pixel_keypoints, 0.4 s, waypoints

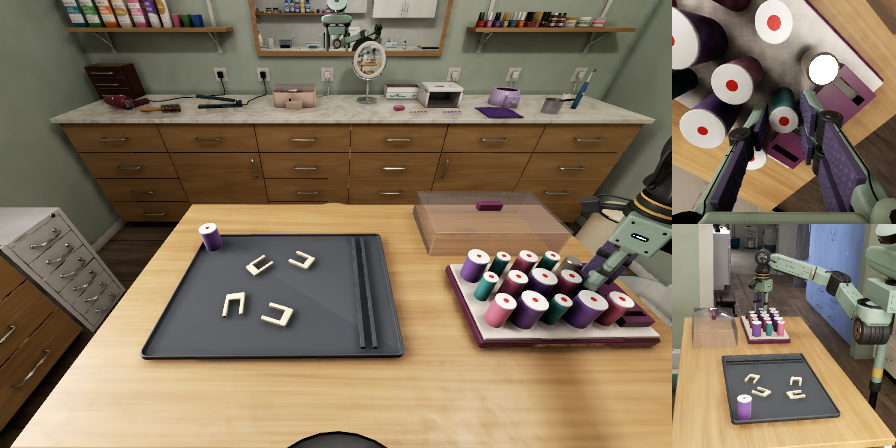R 490 98 492, 0 78 62, 77 -40 50, 30. Base. Camera 472, 0 -78 -63

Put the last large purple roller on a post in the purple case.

R808497490757583489766562495 B500500500
